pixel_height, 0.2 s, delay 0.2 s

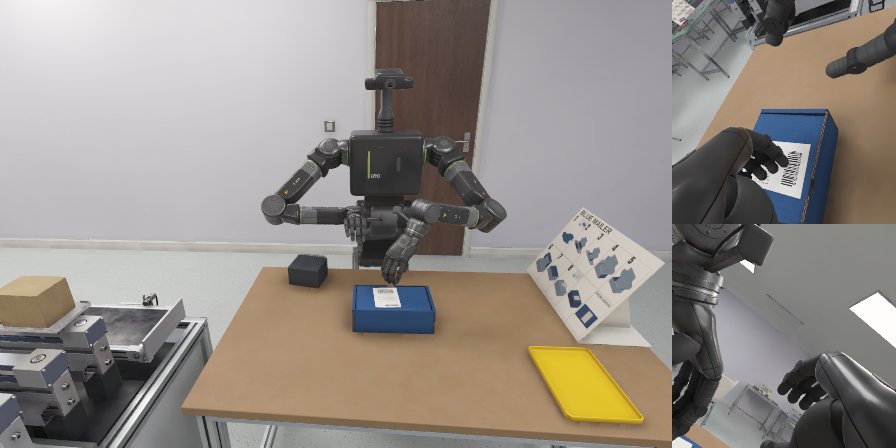R 67 512 1089, -3 52 -85, 2 -85 -52, 49, tips 15 15 125, 21 79 125, 4 78 126, -12 77 122, -28 82 110. L 177 600 1046, 1 99 10, 78 -7 62, 61, tips 15 -9 124, 21 -85 125, 4 -86 125, -13 -85 122, -27 -86 110. Base. Camera 727, -1 37 93, 100 3 0

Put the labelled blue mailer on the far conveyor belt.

R358257191537475507514t500493500i500507500m500508500r500510500l500506500 L405272130498439515502t500501500i500499500m500500500r500498500l500497500 B500500500
